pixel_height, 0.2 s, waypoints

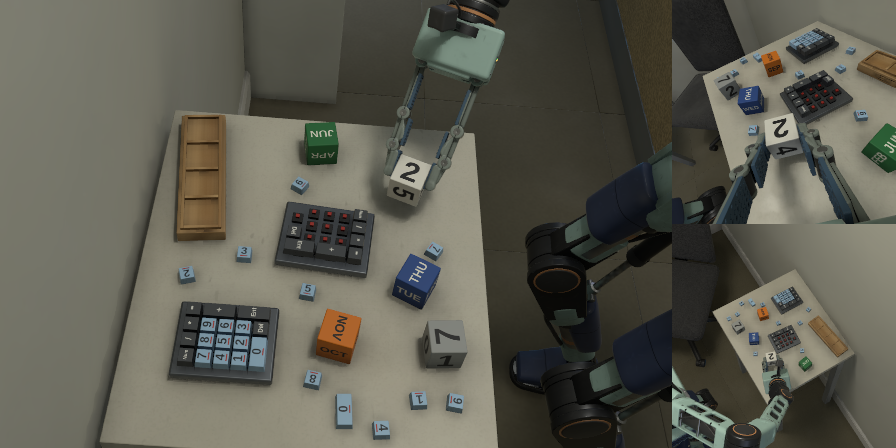R 144 735 618, -30 66 -69, -92 -2 38, 39. Camera 800, 5 81 58, 100 -6 0

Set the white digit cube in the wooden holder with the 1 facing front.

R392153086516495497491
